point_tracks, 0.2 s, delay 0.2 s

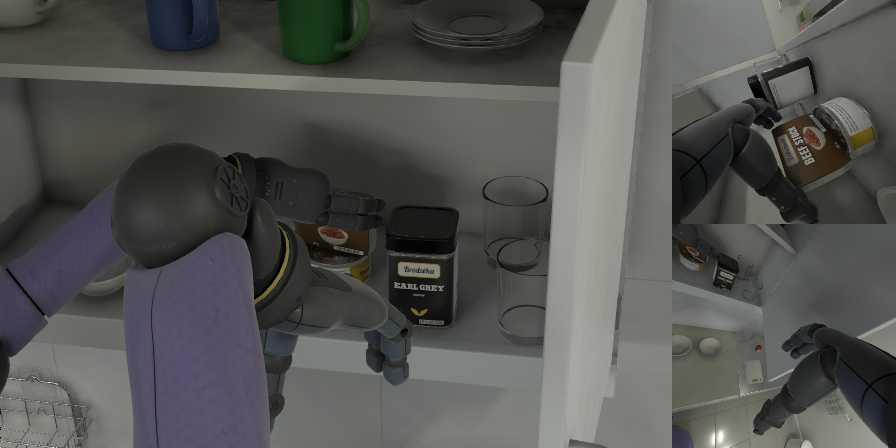R -6 109 740, 4 87 49, 81 -31 50, 83, tips 17 -11 104, 26 92 107, 7 92 107. L -8 -24 1305, 42 -5 90, -89 -18 41, 83, tips 17 21 99, 26 -102 100, 7 -102 100. Camera 2232, -4 -87 -49
0: (316.8, 230.2, 0.681)
1: (259.8, 419.1, 0.714)
2: (386.4, 359.0, 0.765)
3: (0.017, -0.011, 0.104)
4: (0.026, 0.092, 0.107)
5: (0.007, 0.092, 0.107)
10: (279.8, 206.1, 1.196)
11: (289.3, 194.9, 1.326)
12: (367.9, 210.5, 1.284)
13: (0.017, 0.021, 0.099)
14: (0.026, -0.102, 0.100)
15: (0.007, -0.102, 0.100)

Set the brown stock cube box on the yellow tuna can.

0: (316.4, 230.7, 0.681)
1: (259.5, 419.6, 0.714)
2: (386.1, 359.2, 0.765)
10: (281.7, 190.3, 1.134)
11: (280.6, 180.9, 1.264)
12: (366.5, 192.5, 1.230)
15: (0.007, -0.103, 0.100)
